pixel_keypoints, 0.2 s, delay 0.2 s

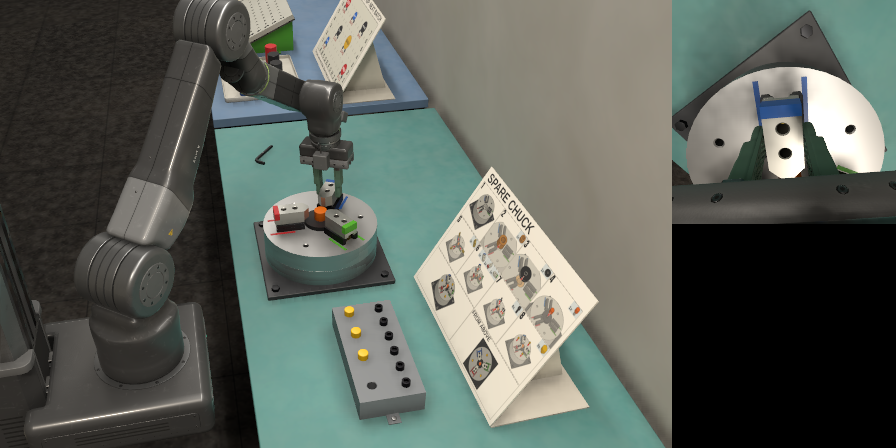R -16 -78 1676, 5 82 57, 95 14 -29, 34. Base. Camera 1051, 0 -81 -59

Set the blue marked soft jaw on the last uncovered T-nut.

R491379499485446499501451501 B500500500
